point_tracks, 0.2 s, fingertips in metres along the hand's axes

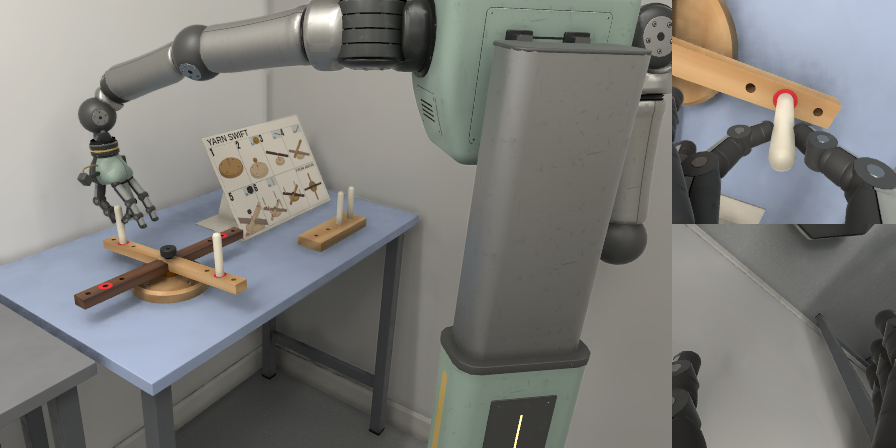R 443 27 1454, -5 92 40, -98 2 -18, 126, tips 0 -75 145, 23 74 147, 0 74 147, -23 74 147. L -498 -17 1332, 6 93 36, -94 -6 33, 10, tips 0 14 143, 23 -80 145, 0 -13 146, -23 -78 145. Base. Camera 1477, 5 -92 -39
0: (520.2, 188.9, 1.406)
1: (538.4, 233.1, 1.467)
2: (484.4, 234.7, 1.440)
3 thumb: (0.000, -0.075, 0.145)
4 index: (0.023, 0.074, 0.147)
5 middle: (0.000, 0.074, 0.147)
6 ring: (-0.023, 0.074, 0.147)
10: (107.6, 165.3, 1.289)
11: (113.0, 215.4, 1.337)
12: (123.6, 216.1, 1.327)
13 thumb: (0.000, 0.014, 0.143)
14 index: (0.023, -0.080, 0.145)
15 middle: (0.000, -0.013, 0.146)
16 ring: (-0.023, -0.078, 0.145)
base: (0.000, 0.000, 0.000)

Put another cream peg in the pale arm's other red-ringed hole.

0: (520.1, 188.9, 1.406)
1: (538.2, 233.1, 1.467)
2: (484.3, 234.7, 1.440)
10: (108.4, 165.4, 1.283)
11: (115.1, 215.4, 1.332)
12: (122.3, 216.1, 1.326)
13 thumb: (0.000, -0.011, 0.131)
14 index: (0.023, -0.079, 0.145)
15 middle: (0.000, 0.025, 0.120)
